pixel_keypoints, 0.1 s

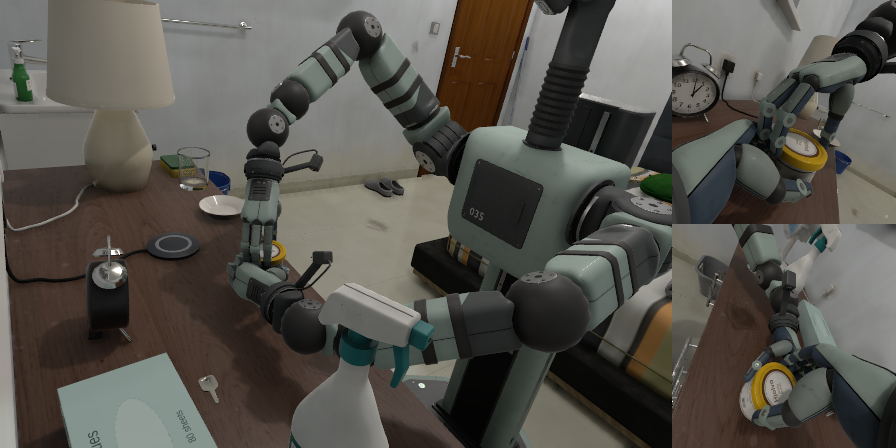R -113 43 749, -3 88 47, -6 47 -88, 63, tips 13 1 105, 19 75 106, 3 78 105, -11 74 102. L -121 69 762, 4 -17 98, 97 24 0, 56, tips 12 -6 104, 18 -75 106, 3 -74 106, -10 -73 103. Camera 1281, 14 -89 -44

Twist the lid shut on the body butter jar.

R429438501435521492427552511t511547489i497475497m499485498r500493500 L413593498451568499405551497t500501500i501499500m500499500r500499500
